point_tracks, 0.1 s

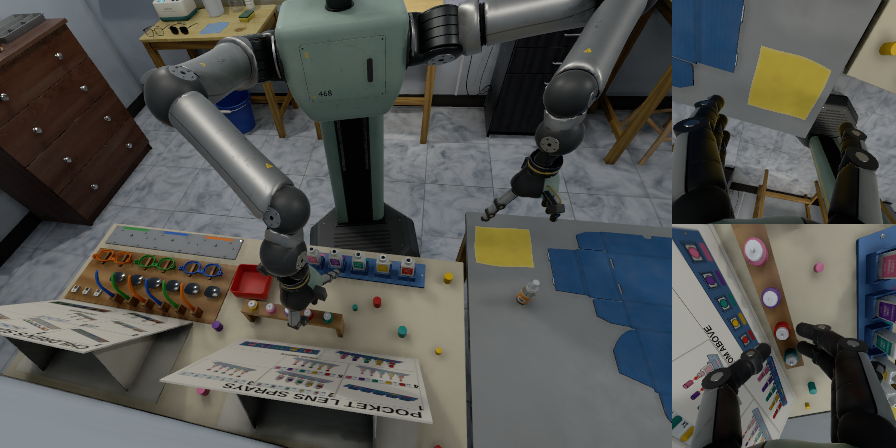R -59 186 723, 11 60 79, 40 -76 51, 29, tips 0 -25 145, 23 22 147, 0 22 147, -23 101 131. L 441 -27 796, 12 59 80, -99 11 7, 126, tips 0 76 145, 23 -74 147, 0 -74 147, -23 -74 147. Base. Camera 1557, -12 -60 -79
0: (297.0, 283.0, 0.628)
1: (303.2, 317.9, 0.711)
2: (313.2, 297.9, 0.736)
3: (0.000, -0.025, 0.145)
4: (0.023, 0.022, 0.147)
5: (0.000, 0.022, 0.147)
6: (-0.023, 0.101, 0.131)
10: (535.8, 176.7, 0.700)
11: (486.8, 215.1, 0.800)
12: (548.9, 208.1, 0.791)
13: (0.000, 0.076, 0.145)
14: (0.023, -0.074, 0.147)
15: (0.000, -0.074, 0.147)
16: (-0.023, -0.074, 0.147)
base: (0.000, 0.000, 0.000)

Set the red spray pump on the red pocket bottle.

0: (298.0, 284.7, 0.633)
1: (304.0, 319.1, 0.716)
2: (313.9, 299.3, 0.741)
4: (0.023, 0.022, 0.146)
5: (0.000, 0.022, 0.146)
6: (-0.023, 0.104, 0.128)
10: (535.8, 176.7, 0.700)
11: (486.8, 215.2, 0.800)
12: (548.9, 208.2, 0.791)
